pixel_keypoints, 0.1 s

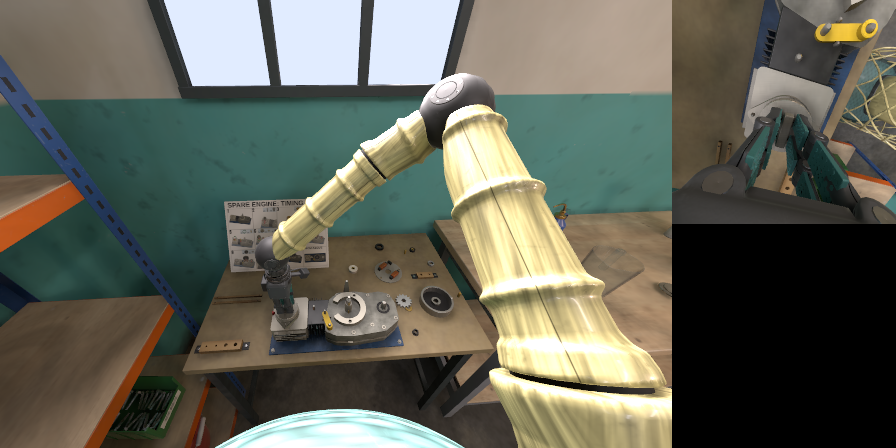R -160 255 708, 0 78 62, 6 62 -78, 19. Camera 1575, 0 -79 -61

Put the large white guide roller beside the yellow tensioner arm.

R443581493
